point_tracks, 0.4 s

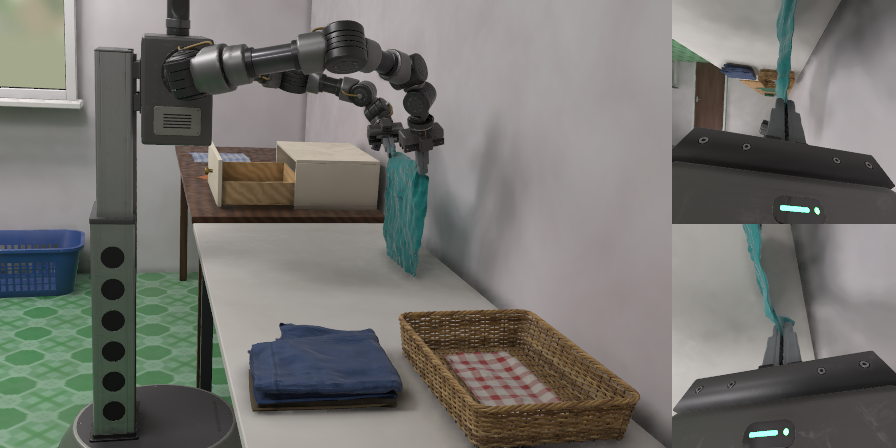R 234 -149 2089, 10 82 56, 96 -22 16, 2. L 171 -218 2372, 16 70 -69, 99 -10 12, 2. Base. Camera 666, 6 -97 -24
0: (420.0, 128.4, 2.022)
1: (417.7, 168.7, 2.087)
2: (425.4, 167.0, 2.091)
10: (383.0, 127.9, 2.455)
11: (394.2, 151.6, 2.373)
12: (387.2, 152.3, 2.370)
base: (0.000, 0.000, 0.000)

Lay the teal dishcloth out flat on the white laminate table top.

0: (408.6, 139.9, 2.023)
1: (407.3, 179.7, 2.089)
2: (415.3, 177.7, 2.093)
10: (372.7, 137.5, 2.455)
11: (383.8, 162.0, 2.375)
12: (376.4, 163.0, 2.373)
